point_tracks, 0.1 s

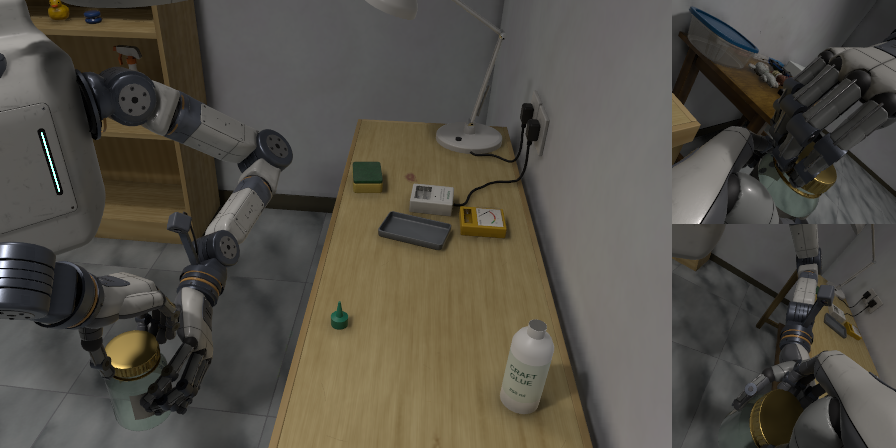R -254 149 707, 0 81 59, 40 -54 74, 56, tips 14 8 124, 21 78 125, 5 80 125, -12 74 122, -28 75 109. L -256 194 733, -70 61 -37, -67 -41 62, 69, tips 15 -10 124, 20 -95 127, 4 -92 125, -13 -92 122, -28 -103 103. Camera 642, 0 -84 -55
0: (104.8, 270.1, 0.637)
1: (106.3, 366.8, 0.679)
2: (147.8, 323.9, 0.735)
3: (0.014, 0.008, 0.124)
4: (0.021, 0.078, 0.125)
5: (0.005, 0.080, 0.125)
6: (-0.012, 0.074, 0.122)
7: (-0.028, 0.075, 0.109)
10: (207.7, 312.6, 0.777)
11: (118.4, 356.2, 0.760)
12: (150.2, 395.8, 0.706)
13: (0.015, -0.010, 0.124)
14: (0.020, -0.095, 0.127)
15: (0.004, -0.092, 0.125)
16: (-0.013, -0.092, 0.122)
17: (-0.028, -0.103, 0.103)

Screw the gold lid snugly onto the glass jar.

0: (104.1, 269.4, 0.638)
1: (107.3, 359.0, 0.689)
2: (150.0, 329.7, 0.727)
3: (0.018, 0.043, 0.118)
4: (0.020, 0.059, 0.121)
5: (0.005, 0.069, 0.123)
6: (-0.012, 0.070, 0.121)
10: (205.6, 310.2, 0.779)
11: (119.5, 359.0, 0.755)
12: (147.8, 390.7, 0.711)
13: (0.018, -0.041, 0.118)
14: (0.020, -0.088, 0.128)
15: (0.005, -0.077, 0.124)
16: (-0.012, -0.087, 0.122)
